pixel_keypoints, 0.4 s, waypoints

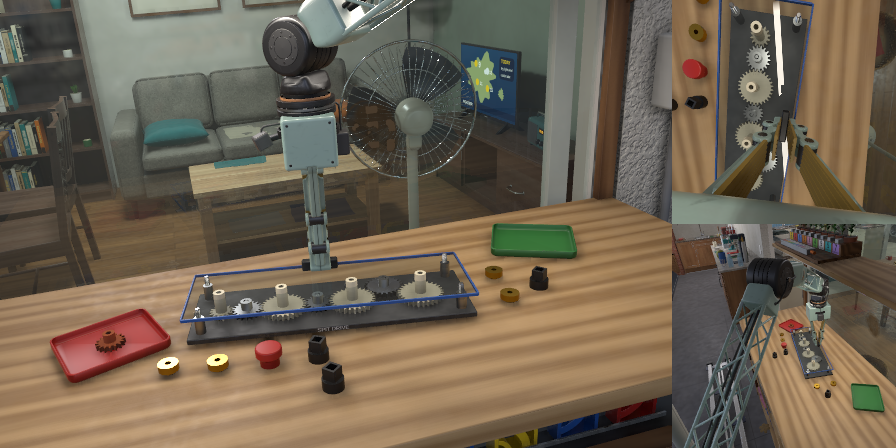R -27 50 1040, 7 93 36, -7 -36 93, 13. Base. Camera 495, -7 -93 -36

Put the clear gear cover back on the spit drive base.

R477445501483551507482543496 B500499500
